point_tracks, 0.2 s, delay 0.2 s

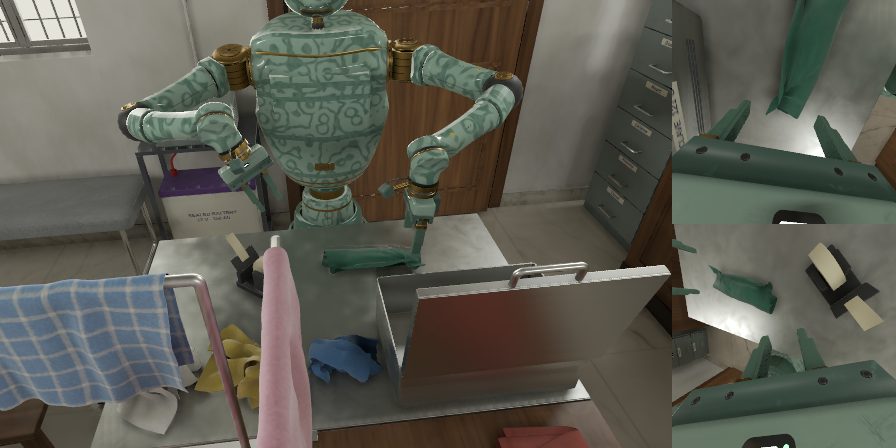R -156 -54 1070, 46 75 48, -79 59 -15, 37. L 180 27 1091, -6 81 58, -5 -58 81, 89. Base. Camera 769, -3 -81 -59
0: (238.6, 157.6, 1.013)
1: (277.7, 192.5, 1.074)
2: (257.6, 206.8, 1.066)
10: (419.7, 191.1, 1.021)
11: (407.2, 220.8, 1.135)
12: (415.5, 248.8, 1.046)
base: (0.000, 0.000, 0.000)

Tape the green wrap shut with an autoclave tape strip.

0: (218.9, 154.3, 1.024)
1: (260.6, 189.8, 1.072)
2: (240.2, 202.9, 1.076)
10: (419.7, 191.0, 1.021)
11: (407.1, 220.8, 1.135)
12: (415.5, 248.8, 1.046)
